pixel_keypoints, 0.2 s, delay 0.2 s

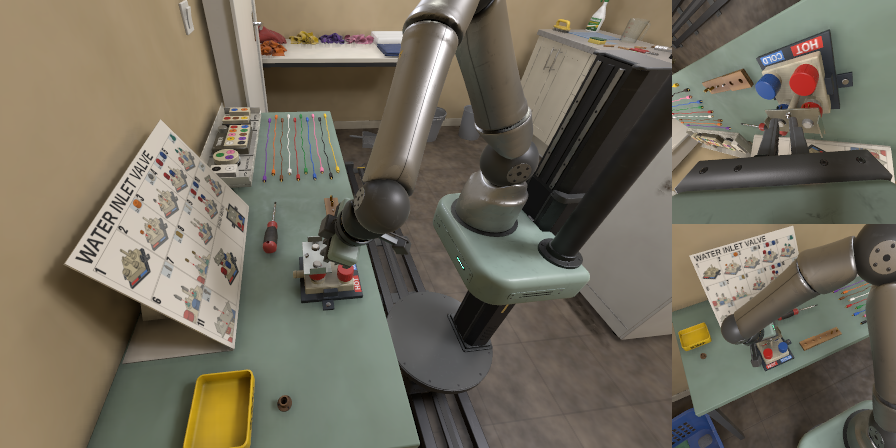R -16 47 624, -36 32 88, -21 89 -41, 14. Base. Camera 1379, 3 -74 -67

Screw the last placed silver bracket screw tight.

R497473532488523509491542500
